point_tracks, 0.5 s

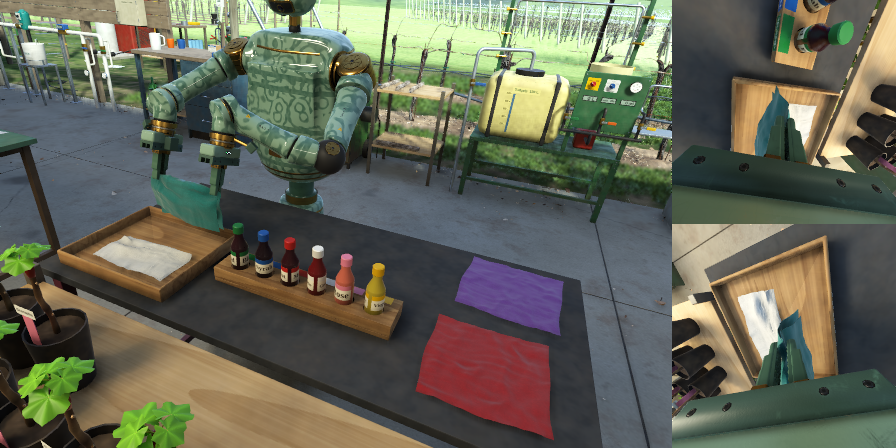R -509 -141 1186, -19 96 19, 39 -10 91, 10. L -325 -90 1113, -19 96 19, -40 10 -91, 2. Base. Camera 666, 5 -88 -48
0: (162.4, 131.8, 1.164)
1: (153.6, 173.8, 1.173)
2: (161.9, 173.9, 1.200)
10: (220.7, 145.2, 1.091)
11: (211.8, 189.8, 1.103)
12: (217.2, 189.6, 1.124)
base: (0.000, 0.000, 0.000)

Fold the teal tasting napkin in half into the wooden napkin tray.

0: (132.0, 141.5, 1.137)
1: (115.8, 182.5, 1.122)
2: (123.8, 184.5, 1.147)
10: (190.9, 156.0, 1.064)
11: (175.1, 200.1, 1.053)
12: (180.5, 201.4, 1.071)
